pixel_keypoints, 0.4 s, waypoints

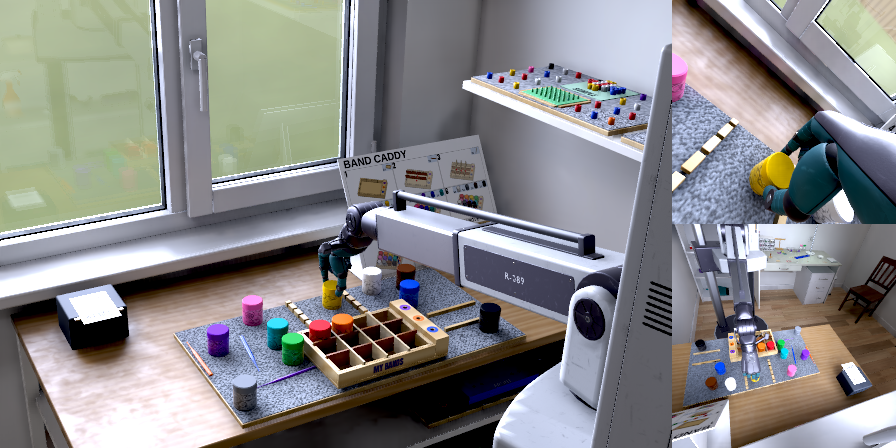R -9 134 1965, -2 91 41, -50 -37 79, 22, tips 15 18 122, 15 73 123, 7 36 86, -8 31 77, -18 32 70. Base. Camera 1000, 3 -91 -41

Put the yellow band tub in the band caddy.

R497500494499577497493571490t501517496i501486498m500497494r500498494l502498493 B500500500
